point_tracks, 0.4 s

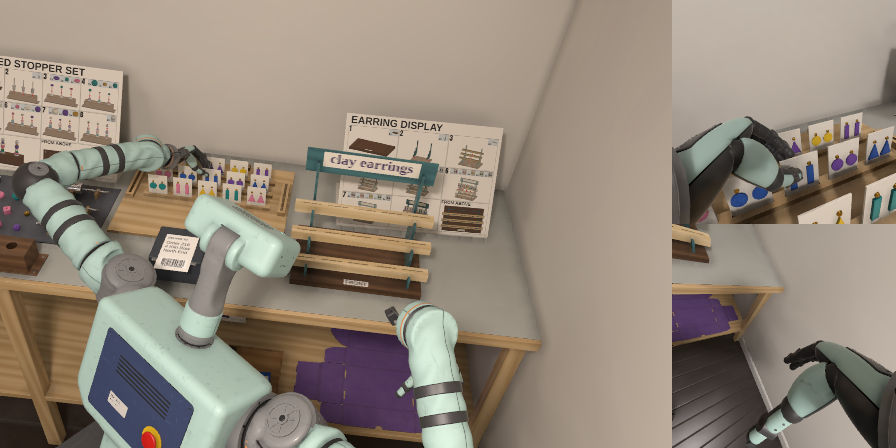R 153 290 1065, -36 76 54, 87 7 48, 81, tips 13 -10 103, 18 89 104, 3 90 105. L -353 -146 1672, 56 58 59, -1 72 -70, 14, tips 13 -26 105, 18 -52 106, 3 -53 106. Base. Camera 1089, 11 -75 -65
0: (455.1, 344.9, 1.000)
1: (399.2, 391.9, 1.041)
2: (446.0, 388.1, 1.090)
3: (0.013, -0.010, 0.103)
4: (0.018, 0.089, 0.104)
5: (0.003, 0.090, 0.105)
10: (173.9, 140.2, 1.601)
11: (204.4, 173.5, 1.660)
12: (206.3, 165.2, 1.684)
13: (0.013, -0.026, 0.105)
14: (0.018, -0.052, 0.106)
15: (0.003, -0.053, 0.106)
base: (0.000, 0.000, 0.000)

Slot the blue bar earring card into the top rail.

0: (455.0, 344.8, 1.000)
1: (399.1, 391.9, 1.041)
2: (445.9, 388.1, 1.090)
10: (174.5, 140.3, 1.601)
11: (205.1, 173.2, 1.661)
12: (206.9, 165.7, 1.683)
13: (0.013, -0.029, 0.105)
14: (0.018, -0.049, 0.106)
15: (0.003, -0.050, 0.106)
